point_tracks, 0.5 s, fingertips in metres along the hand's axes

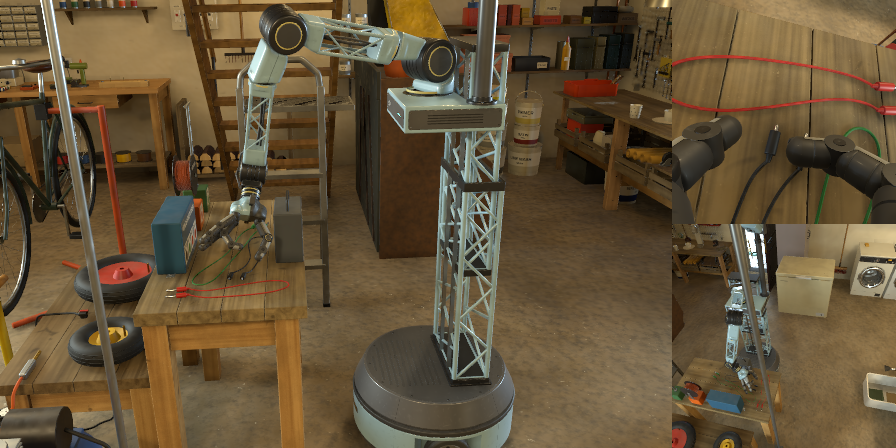R -281 85 1883, -6 91 -40, -98 -14 -17, 36, tips 0 -48 176, 30 122 160, 0 12 152, -30 122 160. Base. Camera 833, -2 -93 -36
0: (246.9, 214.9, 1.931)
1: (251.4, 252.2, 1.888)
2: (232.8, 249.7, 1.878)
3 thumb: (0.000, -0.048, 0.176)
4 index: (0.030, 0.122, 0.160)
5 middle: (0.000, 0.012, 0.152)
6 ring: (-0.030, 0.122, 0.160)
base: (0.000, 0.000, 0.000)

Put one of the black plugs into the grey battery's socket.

0: (243.7, 229.1, 1.975)
1: (257.1, 262.1, 1.915)
2: (228.4, 261.0, 1.899)
3 thumb: (0.000, -0.061, 0.176)
4 index: (0.030, 0.124, 0.157)
5 middle: (0.000, 0.030, 0.160)
6 ring: (-0.030, 0.124, 0.157)
